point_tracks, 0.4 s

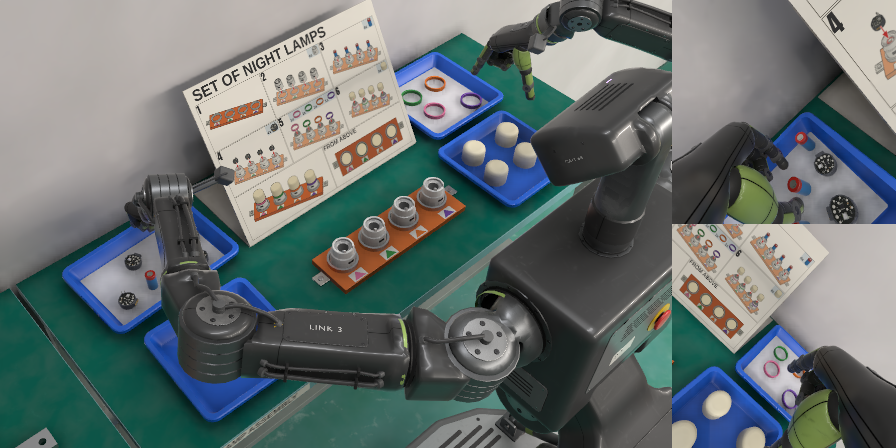R 308 -264 1492, 0 67 74, -78 -46 42, 72, tips 15 -12 123, 15 106 124, 6 43 74, -10 40 66, -21 39 60. L -290 18 1393, 0 67 74, 53 63 -57, 21, tips 15 -22 124, 15 -72 125, 6 -44 74, -10 -40 66, -21 -39 60. Base. Camera 1106, 0 -67 -75
0: (511.7, 25.5, 1.402)
1: (522.9, 90.4, 1.472)
2: (479.9, 71.2, 1.511)
3: (0.015, -0.012, 0.123)
4: (0.015, 0.106, 0.124)
5: (0.006, 0.043, 0.074)
6: (-0.010, 0.040, 0.066)
7: (-0.021, 0.039, 0.060)
10: (155.7, 184.5, 1.304)
11: (172.4, 240.9, 1.381)
12: (162.7, 225.8, 1.405)
13: (0.015, -0.022, 0.124)
14: (0.015, -0.072, 0.125)
15: (0.006, -0.044, 0.074)
16: (-0.010, -0.040, 0.066)
17: (-0.021, -0.039, 0.060)
base: (0.000, 0.000, 0.000)

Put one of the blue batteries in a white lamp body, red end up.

0: (511.6, 25.5, 1.403)
1: (522.7, 90.4, 1.473)
2: (479.8, 71.1, 1.511)
4: (0.016, 0.106, 0.124)
7: (-0.021, 0.038, 0.060)
10: (156.5, 190.4, 1.314)
11: (171.9, 244.4, 1.394)
12: (164.3, 232.6, 1.412)
13: (0.015, -0.028, 0.124)
14: (0.016, -0.066, 0.125)
